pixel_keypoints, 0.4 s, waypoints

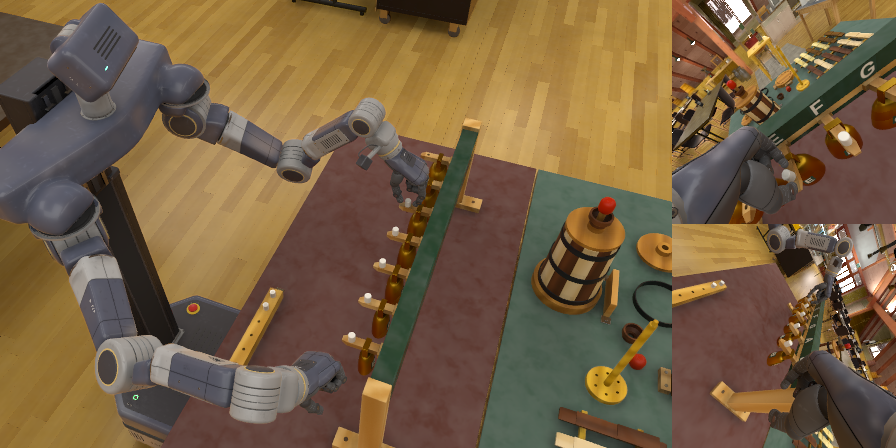R -23 303 1003, 31 71 63, 33 -71 63, 18, tips 15 24 125, 15 70 125, 6 43 74, -10 40 66, -22 39 60. L 174 -57 1369, 2 67 74, -93 -25 25, 11, tips 15 -28 124, 15 -66 126, 7 -43 68, -10 -40 62, -21 -39 55. Base. Camera 1256, 0 -66 -75

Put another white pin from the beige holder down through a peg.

R462698500482769500490740500t501499500i500500500m500501500r500500499l500500499 L568394485556449486573453486t500500500i500500500m500500502r500499504l500500502 B500500500
